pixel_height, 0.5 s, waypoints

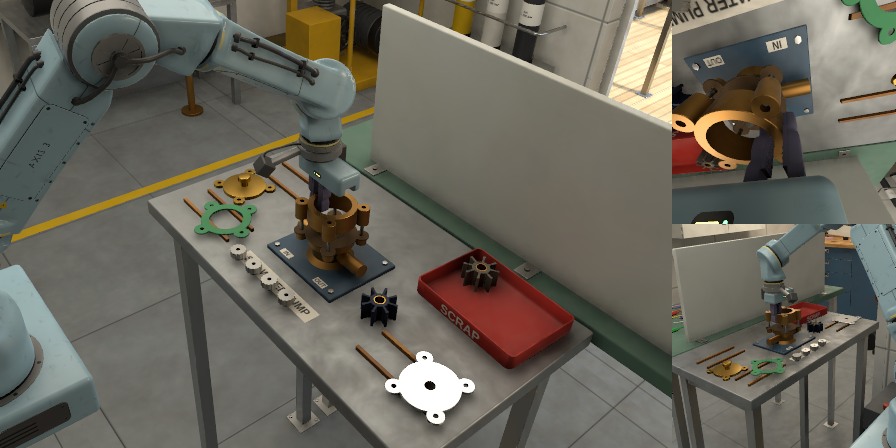R -4 620 886, -1 100 1, -63 -1 78, 10. Base. Camera 717, 3 60 80, 100 -4 0

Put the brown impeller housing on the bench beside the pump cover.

R317169148499500499490 B500500500
